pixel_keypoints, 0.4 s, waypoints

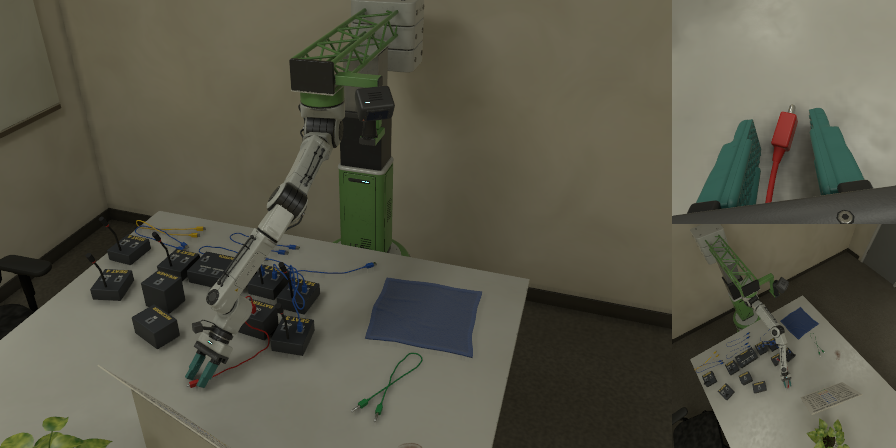R -391 434 1819, -46 87 -15, -77 -31 56, 40. Base. Camera 1314, -3 -86 -51

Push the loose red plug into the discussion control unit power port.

R382673500363732507358727494 B500500500
